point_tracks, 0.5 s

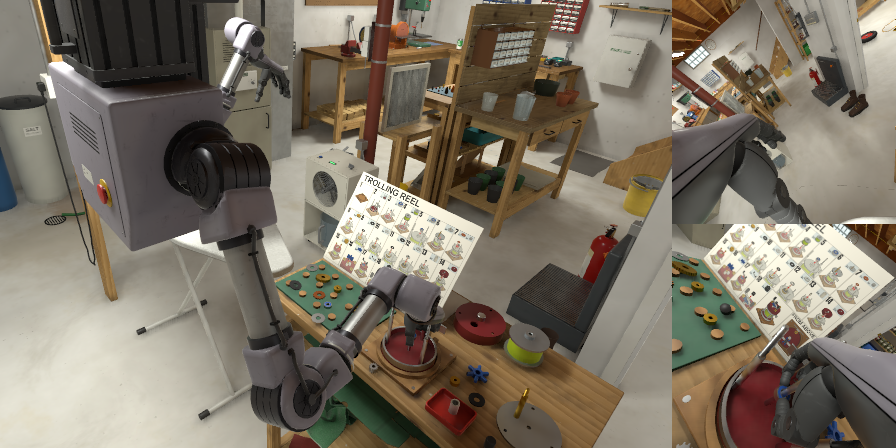R 182 268 1044, -8 87 48, 45 -40 80, 7, tips 15 30 108, 22 60 110, 5 45 63, -12 42 56, -28 39 51. L -208 -419 1445, -7 86 51, -73 30 -62, 96, tips 15 12 123, 26 -105 124, 5 -106 125, -16 -106 122, -40 -102 103. Base. Camera 805, 7 -86 -51
0: (420.3, 296.1, 0.986)
1: (409.9, 339.7, 1.033)
2: (413.5, 332.8, 1.055)
3: (0.015, 0.030, 0.108)
4: (0.022, 0.060, 0.110)
5: (0.005, 0.045, 0.063)
6: (-0.012, 0.042, 0.056)
7: (-0.028, 0.039, 0.051)
10: (271.6, 56.8, 1.384)
11: (256.8, 97.5, 1.409)
12: (285.7, 93.1, 1.480)
13: (0.015, 0.012, 0.123)
14: (0.026, -0.105, 0.124)
15: (0.005, -0.106, 0.125)
16: (-0.016, -0.106, 0.122)
17: (-0.040, -0.102, 0.103)
base: (0.000, 0.000, 0.000)

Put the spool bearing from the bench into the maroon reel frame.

0: (420.1, 296.5, 0.987)
1: (409.5, 340.5, 1.033)
2: (413.5, 332.8, 1.057)
3: (0.015, 0.028, 0.108)
4: (0.022, 0.062, 0.110)
6: (-0.012, 0.041, 0.056)
7: (-0.028, 0.038, 0.051)
